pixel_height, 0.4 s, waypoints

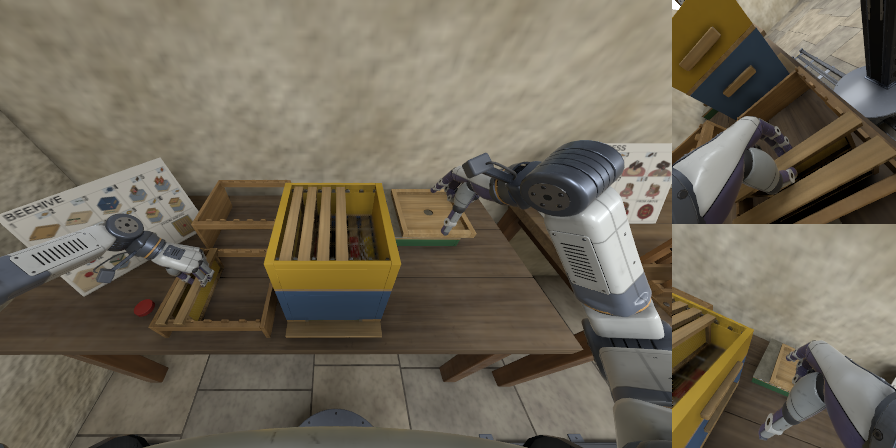R 228 326 367, -25 95 16, 6 -15 99, 71, tips 15 -12 123, 15 103 124, 6 43 74, -10 40 66, -22 39 60. L -405 588 338, 0 100 0, -100 0 0, 21, tips 15 -28 125, 24 -64 126, 7 -65 125, -10 -40 66, -21 -39 59. Base. Head 0 46. Camera 684, 0 72 70, 100 0 0

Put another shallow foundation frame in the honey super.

R439206358500500500499t500500500i500502500m500500500r500500500l500500500 L193276119500500500483t502482494i498511497m499508497r500500495l500500496 B500500500
